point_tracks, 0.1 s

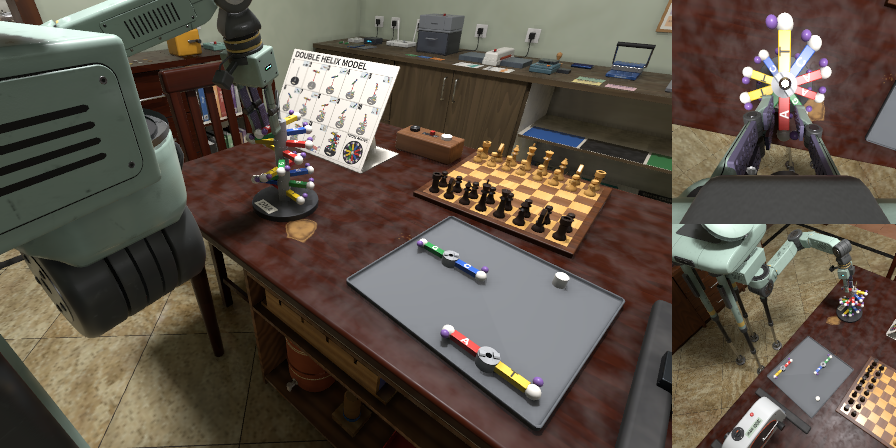R -141 -207 744, 12 68 73, 86 29 -41, 26. Base. Camera 461, 1 -83 -56
0: (249.0, 63.8, 0.657)
1: (257.3, 120.2, 0.754)
2: (275.0, 124.2, 0.735)
base: (0.000, 0.000, 0.000)

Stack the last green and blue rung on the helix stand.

0: (248.1, 59.2, 0.651)
1: (256.5, 116.7, 0.748)
2: (274.4, 120.6, 0.728)
